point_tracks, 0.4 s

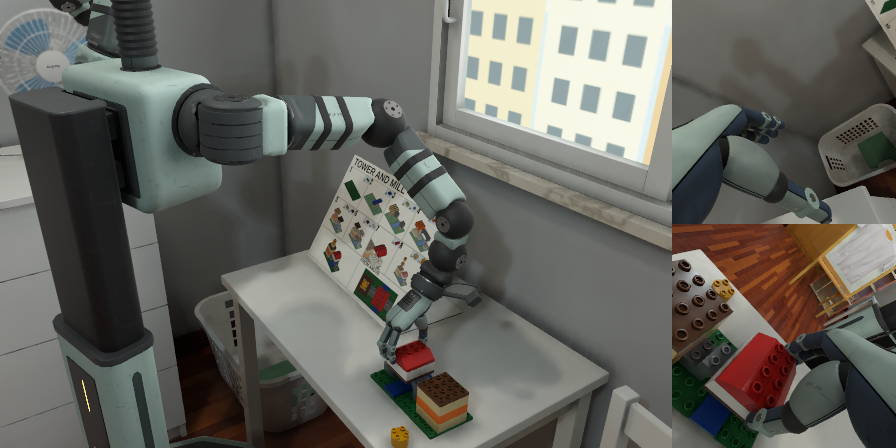R 131 240 1144, 2 91 42, -88 22 -43, 58, tips 12 2 104, 20 72 105, 5 72 105, -8 36 47. L -475 -345 1483, 1 90 43, -67 33 -67, 81, tips 13 10 103, 18 -89 104, 3 -90 105, -11 -90 102. Base. Camera 792, -1 -90 -43
0: (406.3, 295.6, 1.094)
1: (421.2, 343.8, 1.161)
2: (387.1, 356.6, 1.128)
3: (0.012, 0.002, 0.104)
4: (0.020, 0.072, 0.105)
5: (0.005, 0.072, 0.105)
6: (-0.008, 0.036, 0.047)
10: (132.9, 30.7, 1.431)
11: (122.0, 85.4, 1.449)
12: (158.3, 78.2, 1.517)
13: (0.013, 0.010, 0.103)
14: (0.018, -0.089, 0.104)
15: (0.003, -0.090, 0.105)
16: (-0.011, -0.090, 0.102)
base: (0.000, 0.000, 0.000)

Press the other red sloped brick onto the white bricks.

0: (406.1, 296.4, 1.094)
1: (421.2, 344.4, 1.162)
2: (386.5, 357.4, 1.127)
3: (0.012, 0.001, 0.104)
4: (0.020, 0.073, 0.105)
5: (0.005, 0.074, 0.105)
6: (-0.008, 0.037, 0.047)
10: (133.0, 30.8, 1.431)
11: (122.1, 85.4, 1.450)
12: (158.4, 78.3, 1.517)
